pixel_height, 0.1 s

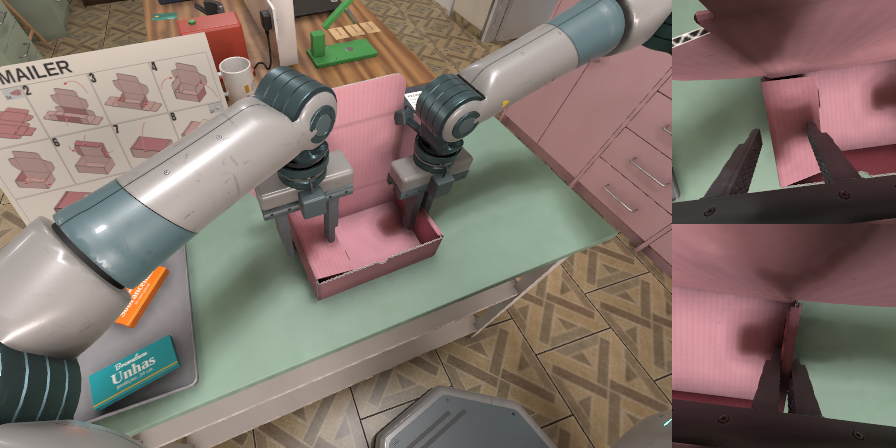R 156 532 384, 1 100 0, 92 0 38, 9. L -43 474 300, -1 100 0, 92 1 38, 61. Base. Camera 552, 0 82 58, 100 0 0

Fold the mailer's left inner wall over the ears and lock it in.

R411221014499500500499 L308248050500500499489 B500500500
